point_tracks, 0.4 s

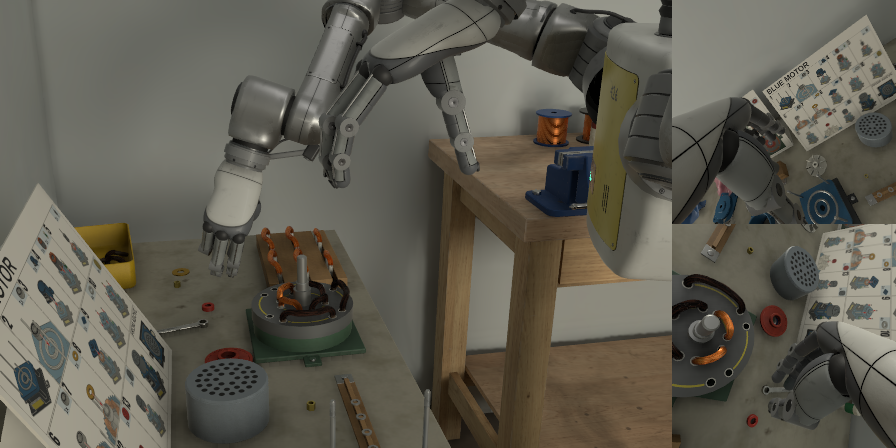R -158 52 1154, -23 69 69, -21 65 -73, 18, tips 16 33 134, 26 67 136, 6 68 135, -11 43 71. L 59 -55 693, 0 94 35, 97 -8 22, 104, tips 9 10 133, 25 -112 135, 6 -113 135, -11 -113 131. Base. Camera 566, 0 -94 -35
0: (240.5, 200.6, 1.071)
1: (232.7, 249.3, 1.168)
2: (224.8, 266.9, 1.140)
3: (0.016, 0.033, 0.134)
4: (0.026, 0.067, 0.136)
5: (0.006, 0.068, 0.135)
6: (-0.011, 0.043, 0.071)
10: (405.4, 23.8, 0.651)
11: (465.6, 157.2, 0.707)
12: (333.8, 166.2, 0.679)
13: (0.009, 0.010, 0.133)
14: (0.025, -0.112, 0.135)
15: (0.006, -0.113, 0.135)
16: (-0.011, -0.113, 0.131)
base: (0.000, 0.000, 0.000)

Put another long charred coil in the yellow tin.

0: (291.9, 204.3, 1.018)
1: (284.2, 259.2, 1.111)
2: (284.0, 278.3, 1.083)
10: (405.4, 23.7, 0.651)
11: (465.5, 157.1, 0.707)
12: (333.7, 166.1, 0.679)
